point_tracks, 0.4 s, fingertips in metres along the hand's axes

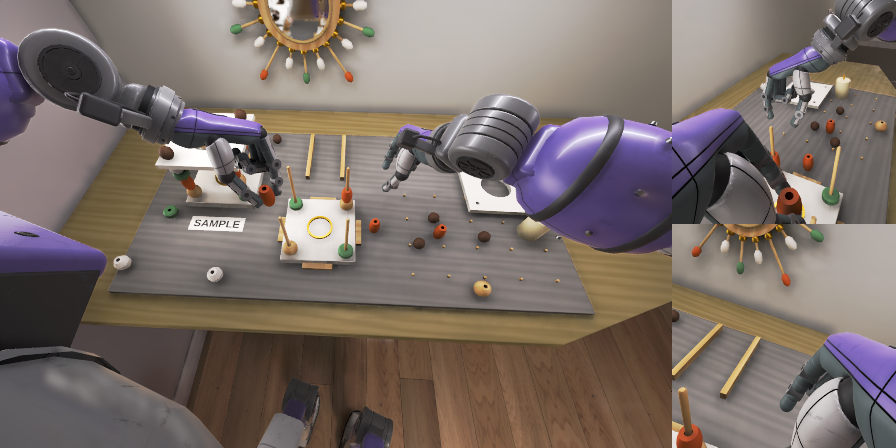R 97 -93 500, -33 47 82, 8 -85 52, 23, tips 16 20 124, 15 74 125, 6 44 71, -10 41 63. L -102 -47 392, 33 78 53, -76 55 -33, 8, tips 16 -30 124, 15 -60 126, 7 -44 63, -10 -42 56. Base. Head 20 59. Camera 493, 0 -52 -86
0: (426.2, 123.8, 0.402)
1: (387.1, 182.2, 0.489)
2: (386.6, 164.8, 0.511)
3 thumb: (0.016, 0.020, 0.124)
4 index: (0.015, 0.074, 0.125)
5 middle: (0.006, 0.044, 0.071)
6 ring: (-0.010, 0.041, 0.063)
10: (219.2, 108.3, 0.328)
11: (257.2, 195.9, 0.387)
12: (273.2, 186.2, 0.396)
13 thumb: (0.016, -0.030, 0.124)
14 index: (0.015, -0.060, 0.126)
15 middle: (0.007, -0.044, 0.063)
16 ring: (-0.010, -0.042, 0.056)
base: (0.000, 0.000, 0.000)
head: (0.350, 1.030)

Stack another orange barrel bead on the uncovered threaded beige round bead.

0: (475.0, 108.8, 0.426)
1: (426.5, 163.8, 0.516)
2: (427.8, 148.3, 0.538)
3 thumb: (0.016, 0.021, 0.124)
5 middle: (0.006, 0.043, 0.074)
6 ring: (-0.010, 0.040, 0.066)
10: (219.2, 108.3, 0.328)
11: (259.4, 194.5, 0.388)
12: (271.0, 187.5, 0.395)
13 thumb: (0.017, -0.044, 0.120)
14 index: (0.018, -0.045, 0.121)
head: (0.350, 1.028)
